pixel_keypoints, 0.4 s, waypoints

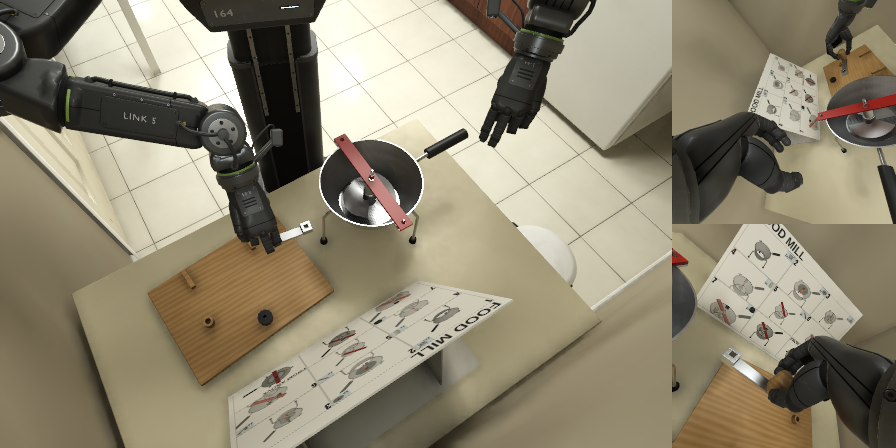R -115 20 768, 1 48 88, 39 81 -44, 17, tips 13 24 104, 20 53 106, 6 54 106, -8 35 50, -18 34 45. L 246 -153 705, 2 47 88, 42 -80 42, 36, tips 12 -15 105, 20 -64 105, 5 -64 106, -8 -34 56, -18 -33 50. Base. Camera 857, -1 -47 -88

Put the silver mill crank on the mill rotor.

R476373452477435455483451464t501508498i500497500m500496499r500499501l500500500 L681263499660332501649373498t500500500i500500501r500500500l500500500 B499500500
